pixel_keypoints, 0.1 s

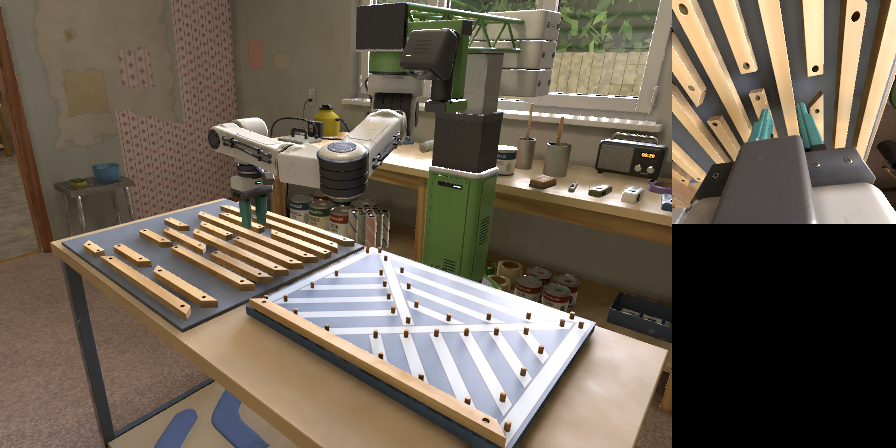R -212 -7 1176, 0 94 34, 67 -25 70, 36. Base. Camera 468, 0 -94 -35

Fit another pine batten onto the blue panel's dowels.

R409436528403505528420497527
